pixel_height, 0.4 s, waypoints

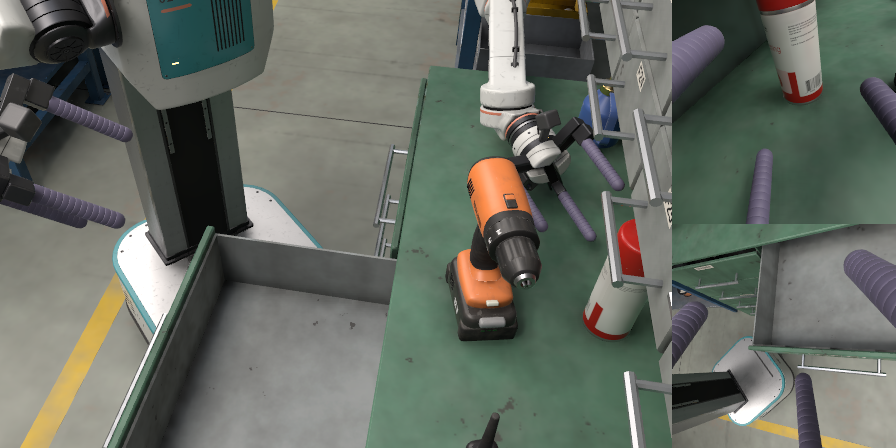R -249 501 540, 75 63 19, 41 -23 -88, 116. L 355 686 691, 29 11 -95, -95 0 -30, 116. Camera 919, 0 71 70, 100 0 0

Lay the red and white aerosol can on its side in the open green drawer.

R103189419500500500500 L587223231
